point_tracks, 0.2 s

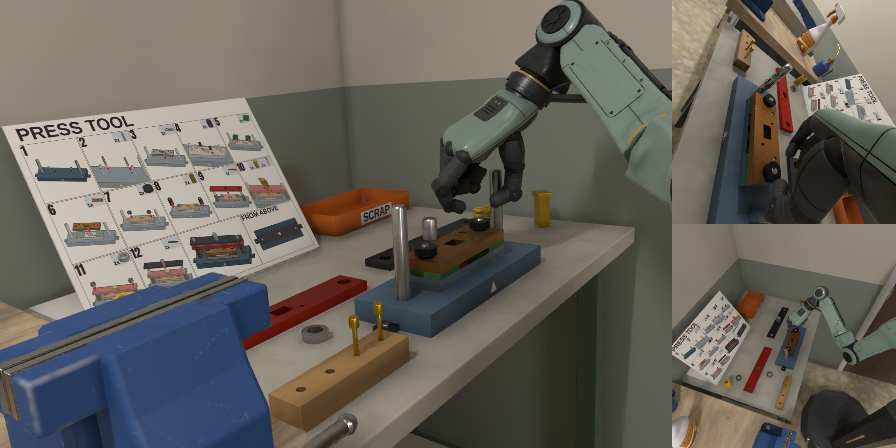R 198 -19 887, 0 88 48, -95 15 -26, 22, tips 22 28 129, 22 85 130, 8 52 89, -13 48 79. Base. Camera 306, -8 -97 -24
0: (484.8, 128.9, 0.830)
1: (488.6, 207.6, 0.893)
2: (462.0, 211.8, 0.882)
3: (0.022, 0.028, 0.129)
4: (0.022, 0.085, 0.130)
5: (0.008, 0.052, 0.089)
6: (-0.013, 0.048, 0.079)
base: (0.000, 0.000, 0.000)

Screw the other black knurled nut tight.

0: (484.8, 136.7, 0.832)
1: (488.7, 214.6, 0.894)
2: (462.1, 218.9, 0.883)
4: (0.022, 0.086, 0.130)
base: (0.000, 0.000, 0.001)
